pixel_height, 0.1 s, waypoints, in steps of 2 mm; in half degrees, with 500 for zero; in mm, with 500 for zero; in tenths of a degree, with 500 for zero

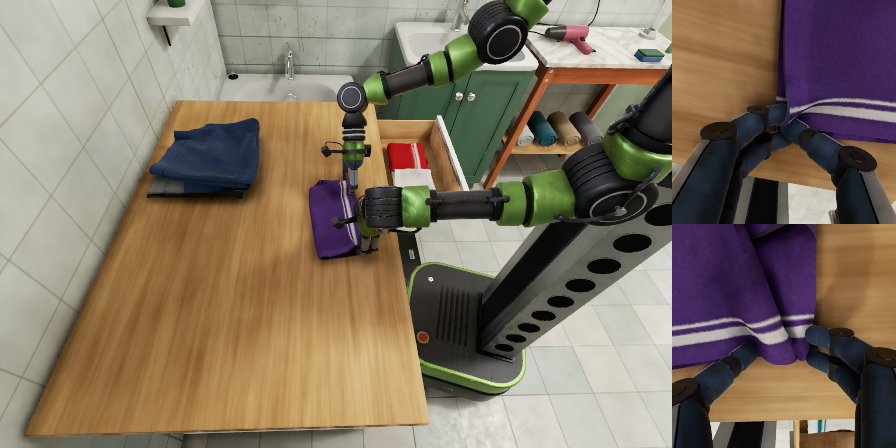R 65 703 711, 0 100 0, -8 0 100, 41, tips 0 -32 145, 12 26 146, -12 26 146. L 92 697 486, 0 100 0, -18 0 98, 0, tips 0 6 144, 12 -3 146, -12 2 144. Base. Camera 1564, 3 78 62, 100 -3 0

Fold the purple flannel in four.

R349182430500500500499t500501500i500500501m500500501 L363245434500501500500t500480488i500518490m500511494 B500500500
